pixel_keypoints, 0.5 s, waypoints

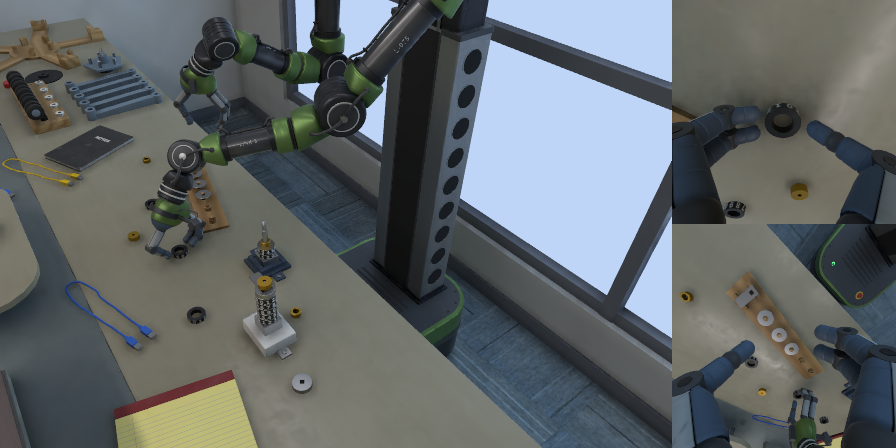R -343 -266 1394, -1 78 63, 99 10 -10, 63, tips 0 -41 140, 12 40 141, -12 39 141. L -367 63 1247, -1 78 63, -63 48 -61, 45, tips 0 31 130, 12 -31 131, -12 -31 131. Base. Camera 848, 1 -78 -63

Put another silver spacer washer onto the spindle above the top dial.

R362283500355346500383349500t500500500i500500500m500500500 L334482504336550508353534500t500491500i500509500m500509500 B500500500
